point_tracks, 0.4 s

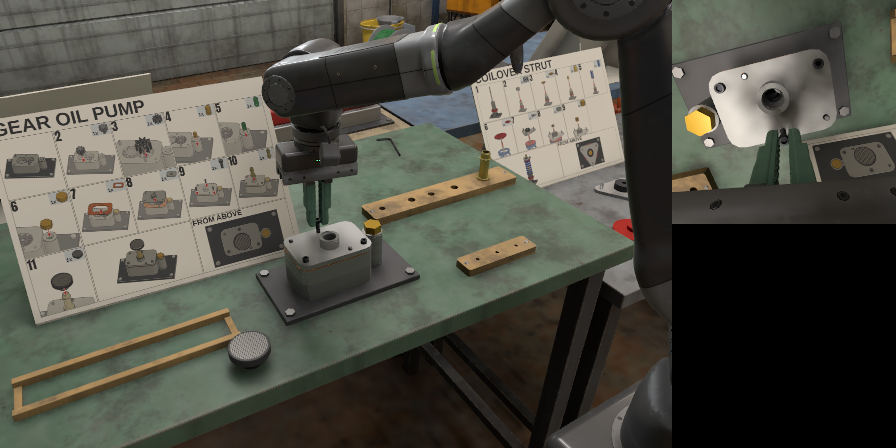R -29 -12 866, -1 85 53, -95 16 -27, 9. Camera 1401, -3 -84 -54
0: (315.4, 143.1, 0.802)
1: (325.3, 213.7, 0.869)
2: (307.4, 216.7, 0.862)

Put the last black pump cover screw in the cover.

0: (316.3, 153.0, 0.810)
1: (323.3, 222.5, 0.877)
2: (311.0, 224.6, 0.872)
